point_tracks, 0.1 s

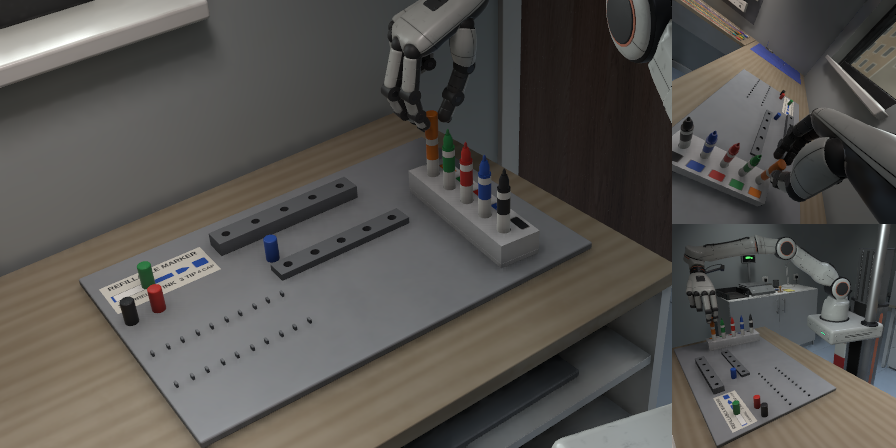R 139 -163 1457, 2 84 54, -92 22 -32, 19, tips 22 46 176, 34 85 178, 9 86 178, -14 60 80, -31 59 73. Base. Camera 858, -9 -82 -56
0: (433.6, 34.1, 1.392)
1: (442.3, 109.1, 1.463)
2: (418.4, 114.1, 1.451)
3: (0.022, 0.046, 0.176)
4: (0.034, 0.085, 0.178)
5: (0.009, 0.086, 0.178)
6: (-0.014, 0.060, 0.080)
7: (-0.031, 0.059, 0.073)
base: (0.000, 0.000, 0.000)

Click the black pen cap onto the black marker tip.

0: (432.7, 23.8, 1.383)
1: (444.1, 99.2, 1.455)
2: (414.8, 105.2, 1.440)
3: (0.021, 0.043, 0.176)
4: (0.034, 0.091, 0.178)
5: (0.009, 0.091, 0.178)
6: (-0.014, 0.056, 0.086)
7: (-0.030, 0.057, 0.078)
